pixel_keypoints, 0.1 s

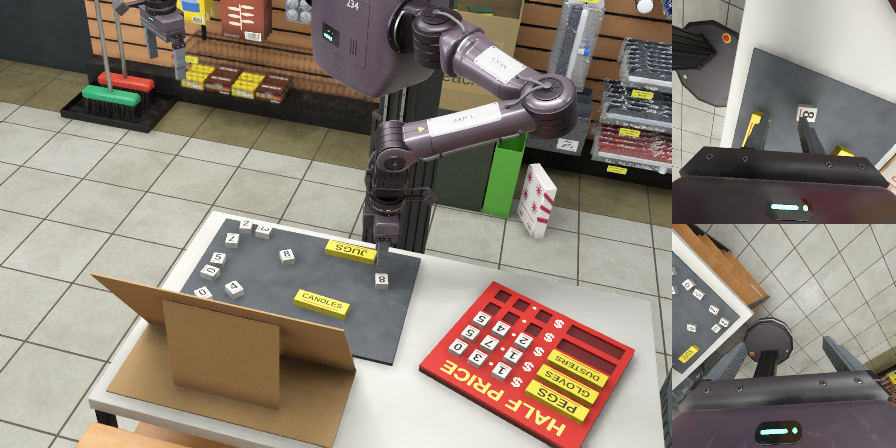R -371 -352 1634, -5 78 62, -63 -50 59, 110. L 96 62 1579, -4 79 62, 0 62 -79, 41. Base. Camera 1084, 5 -78 -62

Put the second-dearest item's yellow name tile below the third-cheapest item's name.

R325180500346276500316242500 L530459516524540516528513515 B500500500
